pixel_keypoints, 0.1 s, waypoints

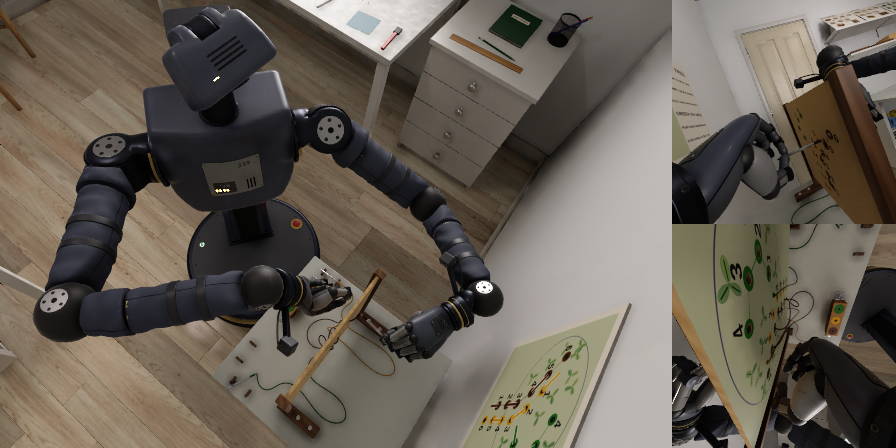R 28 151 833, 92 -10 38, -29 48 83, 7, tips 18 31 106, 18 63 108, 6 44 74, -10 40 66, -22 39 59. L 93 232 806, -78 43 45, 44 -11 89, 0, tips 18 -37 106, 19 -51 108, 7 -44 67, -10 -41 60, -21 -41 54. Base. Camera 1791, 9 -44 -89

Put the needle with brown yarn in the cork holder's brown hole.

R458622501515603498510611504t500500500i500500501m500500500r500500500l501499498 L597642501546666504541674497t500497498i500503498m500500500r500500500l501501501
